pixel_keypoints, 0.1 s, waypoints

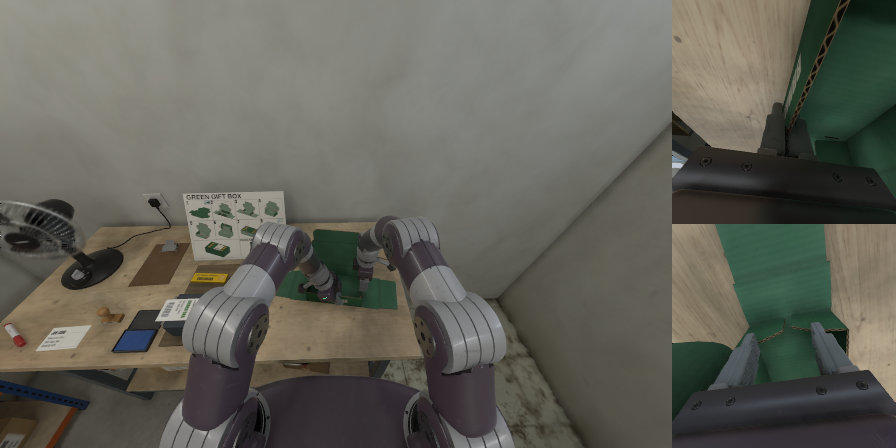R 106 214 857, 1 71 70, -15 69 -70, 64. L 12 286 841, 40 69 60, 12 -69 72, 7. Base. Camera 819, 0 -73 -69

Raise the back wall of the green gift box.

R529558503527570505526603494 L488588506502610501502616510 B500500500
